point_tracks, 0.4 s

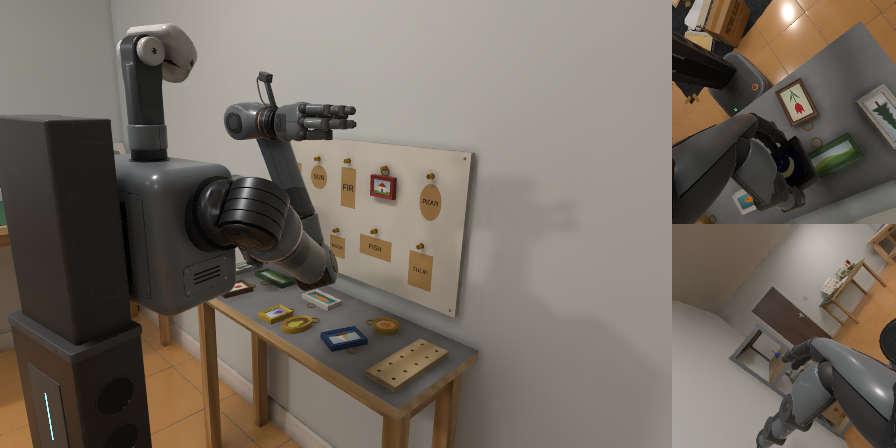R 16 -200 835, 100 0 8, 8 26 -96, 96, tips 17 -10 123, 29 104 124, 6 104 124, -13 40 66. L -234 86 1431, 51 53 68, 40 -84 36, 62, tips 17 -6 124, 27 -85 125, 6 -85 124, -14 -43 56. Base. Camera 596, 2 -96 -26
0: (278.6, 114.1, 0.825)
1: (340.5, 114.7, 0.891)
2: (346.7, 116.8, 0.779)
3: (0.017, -0.010, 0.123)
4: (0.029, 0.104, 0.124)
5: (0.006, 0.104, 0.124)
6: (-0.013, 0.040, 0.066)
10: (237.3, 230.4, 1.349)
11: (267.7, 239.0, 1.445)
12: (255.9, 261.2, 1.416)
13: (0.017, -0.006, 0.124)
14: (0.027, -0.085, 0.125)
15: (0.006, -0.085, 0.124)
16: (-0.014, -0.043, 0.056)
base: (0.000, 0.000, 0.000)

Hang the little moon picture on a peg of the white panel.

0: (278.5, 114.1, 0.825)
1: (340.5, 114.7, 0.891)
2: (346.6, 116.8, 0.779)
3: (0.017, -0.011, 0.123)
5: (0.006, 0.105, 0.124)
10: (247.3, 234.5, 1.326)
11: (276.4, 239.7, 1.425)
12: (272.6, 259.6, 1.396)
13: (0.019, -0.032, 0.121)
14: (0.026, -0.070, 0.124)
15: (0.006, -0.073, 0.122)
16: (-0.013, -0.043, 0.056)
